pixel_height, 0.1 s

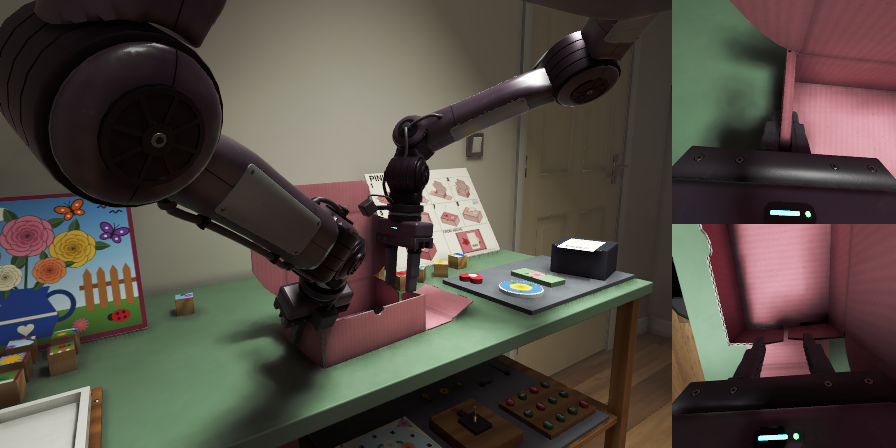R 118 248 740, -8 99 -9, -55 3 83, 47. L -71 296 627, -32 82 48, 83 0 55, 9. Base. Camera 323, -1 17 99, 100 3 0

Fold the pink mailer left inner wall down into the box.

R401289059499500498501 L298340013509499507497 B500500500
